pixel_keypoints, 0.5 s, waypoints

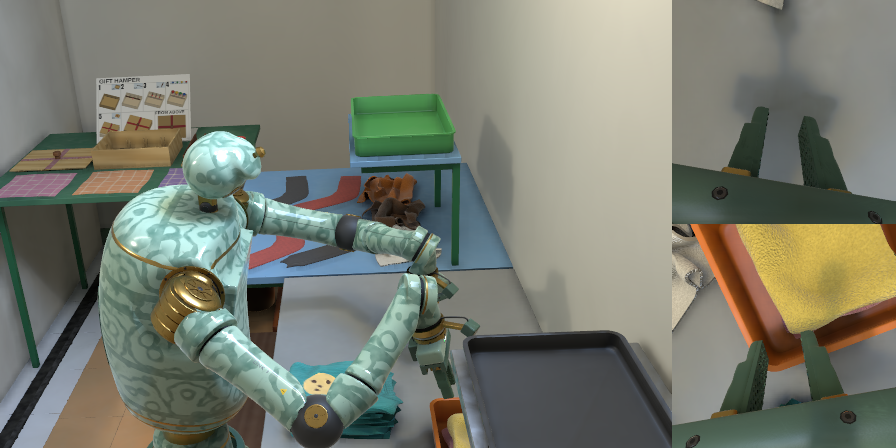R 215 311 1523, 33 86 39, -20 46 -86, 30. L 206 237 1804, 11 90 43, -89 28 -36, 27. Base. Camera 1027, -5 -92 -40

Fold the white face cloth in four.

R590655515600721515611738514 L607610478602683479619673479 B500500500
